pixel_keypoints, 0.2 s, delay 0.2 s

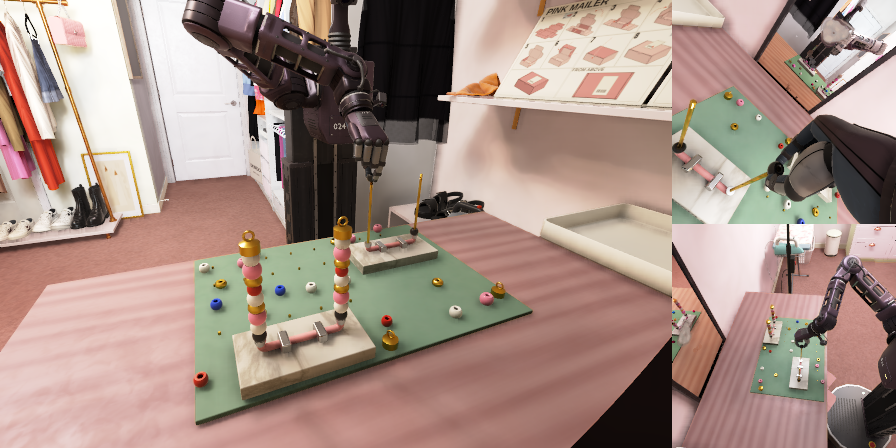R 71 -97 625, -1 91 41, 40 38 -83, 7, tips 14 24 104, 13 50 106, 6 38 53, -8 36 47, -18 35 43. Base. Camera 370, 1 -91 -41

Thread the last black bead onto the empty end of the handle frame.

R530346505532438508537442518t501511497i502489497m500500500r500499500l500500500 B500500500
